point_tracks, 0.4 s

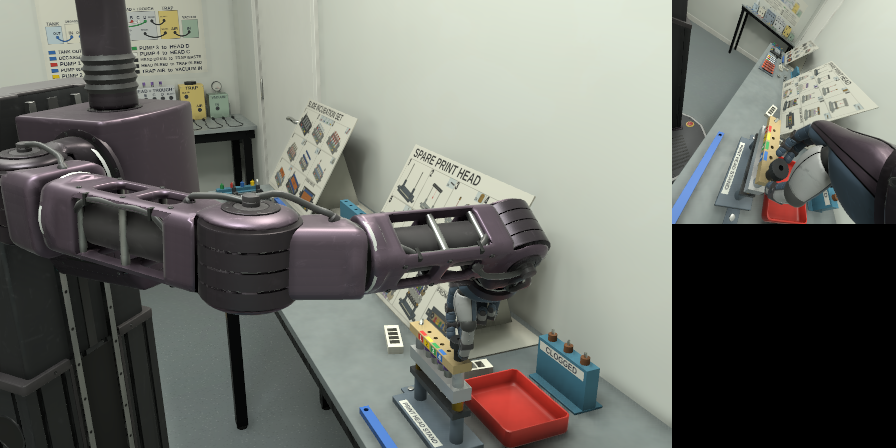R 154 144 803, -4 94 35, 1 -35 94, 32, tips 13 17 104, 20 62 106, 5 62 105, -8 34 55, -18 33 50. Base. Camera 559, -3 -94 -33
0: (470.9, 249.9, 0.761)
1: (463.3, 350.7, 0.779)
2: (456.2, 329.0, 0.827)
3: (0.013, 0.017, 0.104)
4: (0.020, 0.062, 0.106)
5: (0.005, 0.062, 0.105)
6: (-0.008, 0.034, 0.055)
7: (-0.018, 0.033, 0.050)
base: (0.000, 0.000, 0.000)

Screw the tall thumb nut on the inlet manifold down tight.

0: (470.9, 249.9, 0.761)
1: (462.2, 347.3, 0.786)
2: (457.2, 332.1, 0.820)
3: (0.013, 0.025, 0.104)
4: (0.020, 0.051, 0.106)
5: (0.005, 0.055, 0.105)
